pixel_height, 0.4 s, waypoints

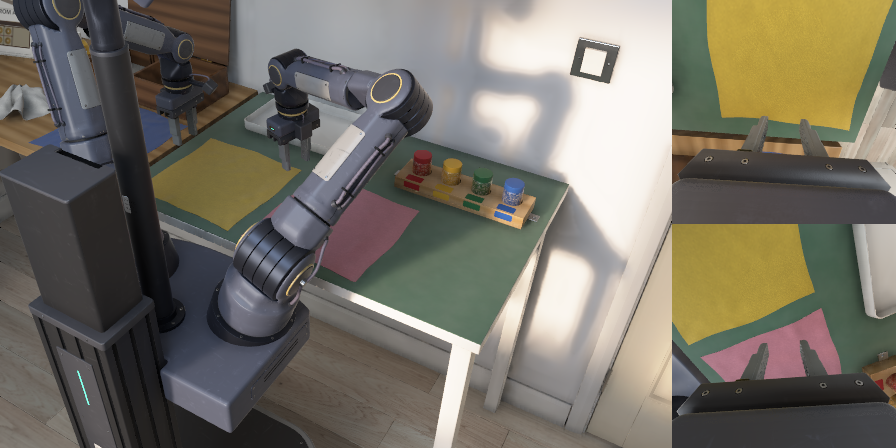R -73 817 1279, 4 100 5, 75 -6 66, 45. L -340 824 1391, 0 100 0, -50 0 -87, 45. Base. Camera 912, 1 61 79, 100 -2 0

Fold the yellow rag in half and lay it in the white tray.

R252161087494468503500 L184135085500505500500 B500500500
